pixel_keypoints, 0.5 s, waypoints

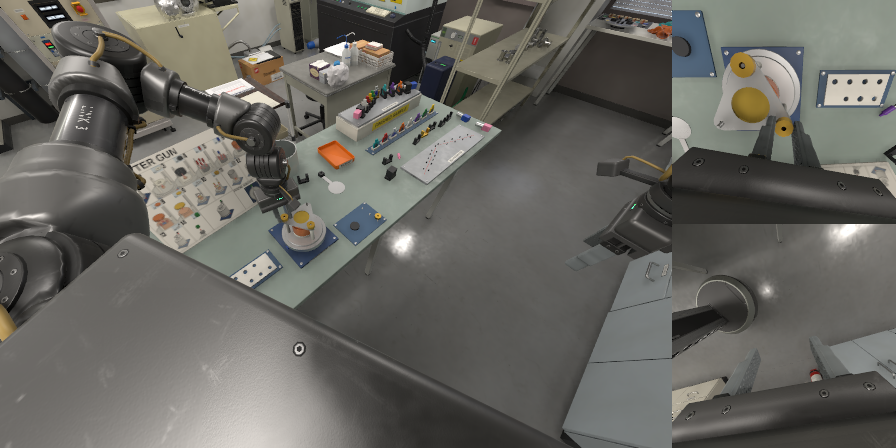R 460 50 411, 0 57 82, 80 -49 34, 69. L -158 -23 683, 0 57 82, -88 40 -28, 23. Base. Camera 1549, 0 -57 -82

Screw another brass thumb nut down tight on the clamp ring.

R826480501 L439446501443490503452484497 B500500500
